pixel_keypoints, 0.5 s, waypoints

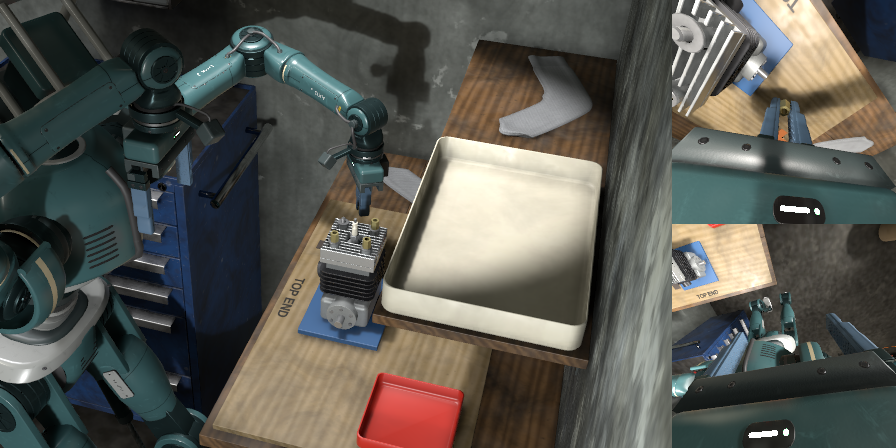R -230 -34 1229, -3 80 60, -29 57 -77, 110. L 54 -34 1837, -2 81 59, -23 -58 78, 13. Base. Camera 1240, 3 -80 -60

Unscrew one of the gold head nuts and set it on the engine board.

R323347500 L535422546536491540530496548 B500500500
